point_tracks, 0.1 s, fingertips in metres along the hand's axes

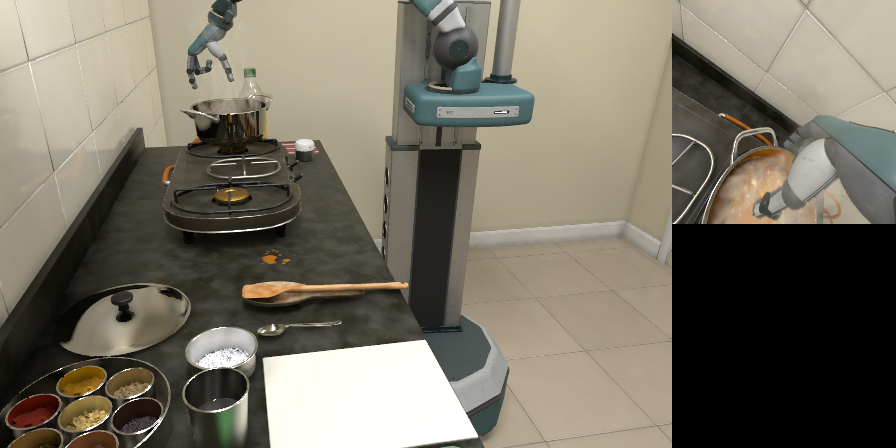R -325 -375 1387, 20 89 41, -98 17 10, 57, tips 15 -2 124, 15 95 125, 6 43 74. Base. Camera 1343, 0 -91 -41
0: (196.9, 31.8, 1.338)
1: (224.9, 76.6, 1.383)
2: (196.8, 82.4, 1.390)
3 thumb: (0.015, -0.002, 0.124)
4 index: (0.015, 0.095, 0.125)
5 middle: (0.006, 0.043, 0.074)
base: (0.000, 0.000, 0.000)

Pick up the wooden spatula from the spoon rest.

0: (208.3, 36.2, 1.300)
1: (233.2, 82.6, 1.353)
2: (209.4, 87.3, 1.353)
3 thumb: (0.015, 0.008, 0.117)
4 index: (0.015, 0.082, 0.113)
